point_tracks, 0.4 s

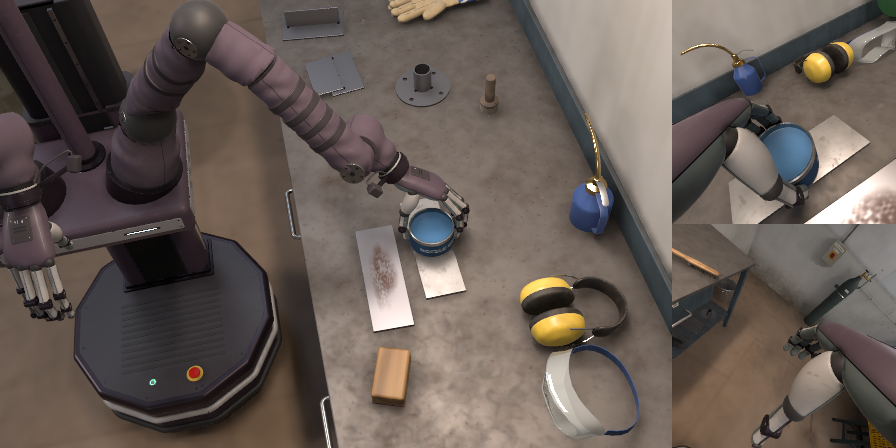R -442 88 1275, 11 58 81, 17 79 -59, 114, tips 15 -24 137, 21 109 141, 4 109 141, -13 110 136, -28 111 118. L 188 19 1559, 15 80 58, -99 9 14, 82, tips 15 3 140, 21 -94 141, 4 -95 140, -13 -90 136, -28 -94 121. Camera 2213, -11 -58 -81
0: (34.9, 234.9, 1.179)
1: (67.3, 243.5, 1.315)
2: (64.4, 311.4, 1.236)
3: (0.015, -0.024, 0.137)
4: (0.021, 0.109, 0.141)
5: (0.004, 0.109, 0.141)
6: (-0.013, 0.110, 0.136)
7: (-0.028, 0.111, 0.118)
10: (423.5, 182.6, 1.489)
11: (403.3, 234.4, 1.566)
12: (454.3, 230.1, 1.552)
13: (0.015, 0.003, 0.140)
14: (0.021, -0.094, 0.141)
15: (0.004, -0.095, 0.140)
16: (-0.013, -0.090, 0.136)
17: (-0.028, -0.094, 0.121)

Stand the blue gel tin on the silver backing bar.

0: (34.9, 234.9, 1.179)
1: (67.1, 243.5, 1.315)
2: (64.2, 311.4, 1.236)
10: (423.1, 185.3, 1.496)
11: (406.8, 236.5, 1.572)
12: (450.2, 232.8, 1.559)
13: (0.015, -0.014, 0.140)
14: (0.021, -0.084, 0.141)
15: (0.004, -0.089, 0.140)
16: (-0.012, -0.088, 0.136)
